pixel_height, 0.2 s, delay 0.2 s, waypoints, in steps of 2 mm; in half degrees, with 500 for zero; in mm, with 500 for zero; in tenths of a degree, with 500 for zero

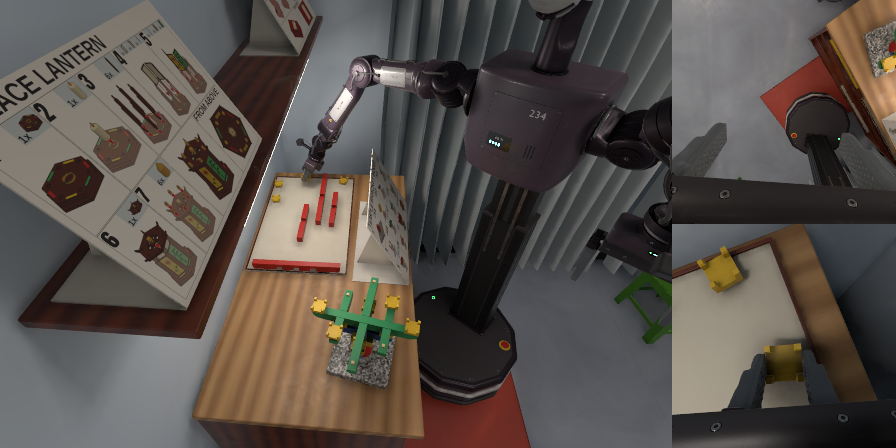R -160 962 1309, -39 91 15, 36 0 93, 34. L 417 469 322, 0 100 -1, -71 1 70, 110. Base. Camera 1806, -2 69 72, 100 3 0

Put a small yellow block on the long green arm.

R304171450500490500490 L620292669500500500500 B500500500
